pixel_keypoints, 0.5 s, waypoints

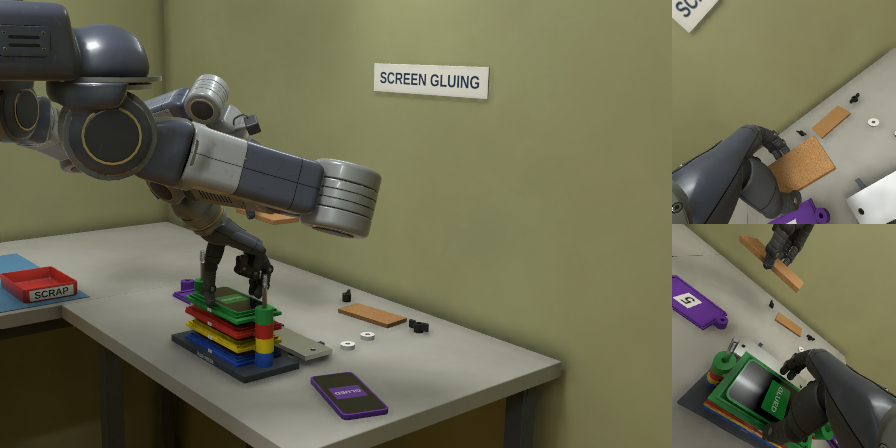R -166 113 1363, -3 98 21, 78 -11 62, 71, tips 14 1 125, 24 88 126, 6 87 125, -10 43 56, -22 42 51. L -128 -26 1548, -1 98 21, -78 12 -61, 52, tips 14 -12 124, 24 -79 126, 6 -79 125, -10 -43 56, -22 -41 51. Base. Camera 500, 2 -98 -20

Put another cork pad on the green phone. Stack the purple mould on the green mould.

R400473495377587496422574494t500502500i500501500m500503500r500498508l500498506 L428399491417498494442493488t501492500i500504500m499505499r500501500l500500500 B500500500
